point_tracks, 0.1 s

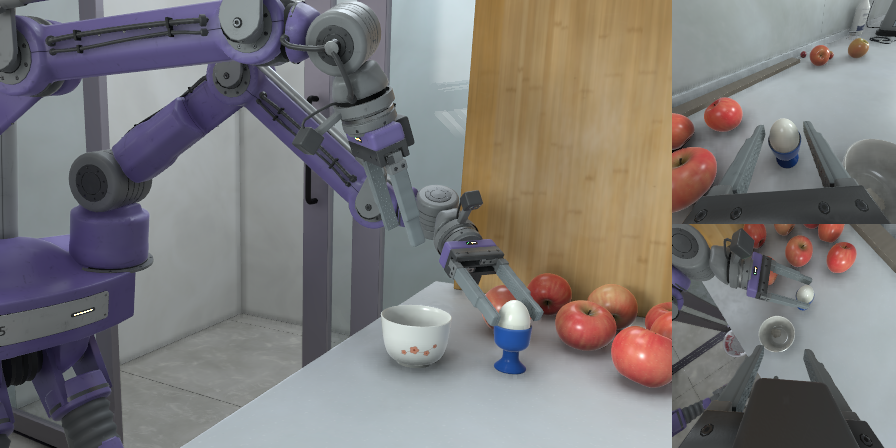R 83 4 740, 31 86 40, 37 28 -89, 58. L 235 118 788, 30 57 -76, -94 4 -34, 56. Camera 320, 2 -99 -16
0: (374.1, 137.2, 0.692)
1: (387.1, 217.4, 0.775)
2: (416.6, 235.2, 0.705)
10: (469.3, 256.1, 0.879)
11: (487.6, 314.6, 0.775)
12: (535.6, 309.1, 0.801)

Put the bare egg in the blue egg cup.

0: (374.1, 137.3, 0.692)
1: (387.1, 217.4, 0.775)
2: (416.6, 235.2, 0.705)
10: (469.3, 255.5, 0.880)
11: (486.8, 314.0, 0.776)
12: (536.1, 308.5, 0.802)
